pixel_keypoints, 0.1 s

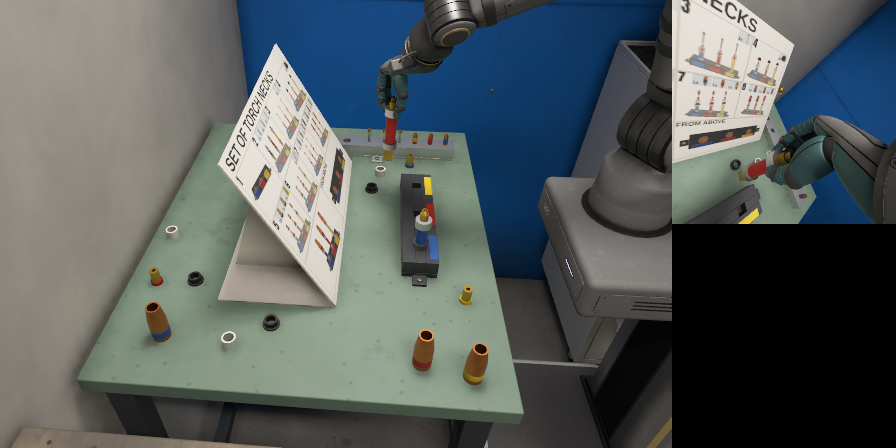R 99 -203 897, -1 76 65, -43 -58 69, 18, tips 13 24 104, 19 54 105, 5 56 105. Base. Camera 627, 0 -77 -64

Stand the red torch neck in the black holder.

R586266466581372474574362463t502516494i499492497m500492497 B500500500
